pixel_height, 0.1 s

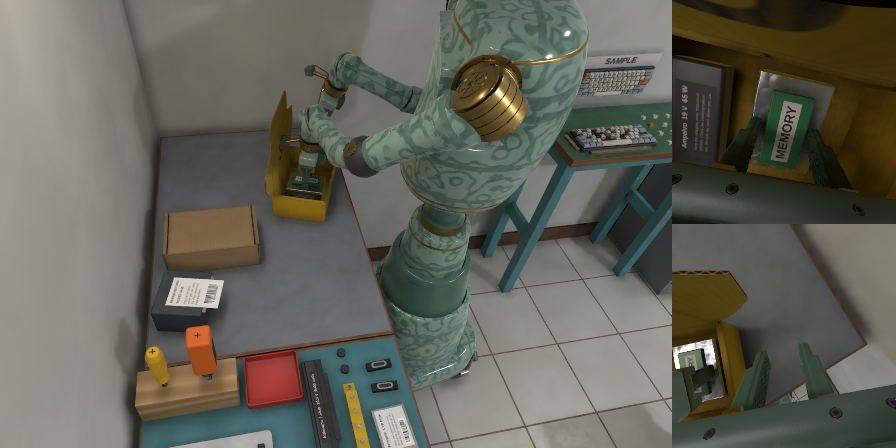R -12 855 1266, -39 91 15, 13 -10 99, 32. L -30 960 1106, -7 100 1, 13 0 99, 50. Base. Camera 990, 4 72 69, 100 -6 0

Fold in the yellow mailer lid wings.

R315117135 L306175041500500500506
